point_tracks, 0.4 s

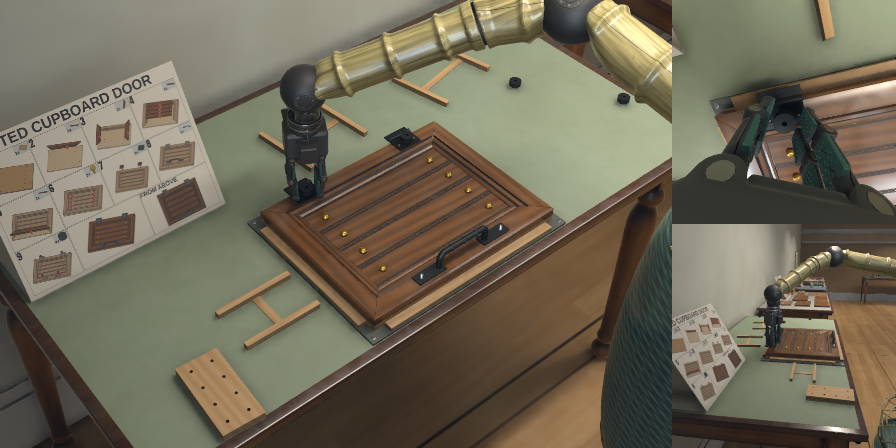R -58 -77 1922, 0 71 70, 99 -11 11, 36. Base. Camera 1361, 1 -71 -70
0: (304.1, 135.7, 1.837)
1: (291.0, 185.0, 1.918)
2: (319.4, 182.1, 1.925)
base: (0.000, 0.000, 0.000)

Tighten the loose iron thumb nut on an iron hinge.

0: (304.7, 135.9, 1.837)
1: (298.2, 187.7, 1.914)
2: (312.7, 179.7, 1.930)
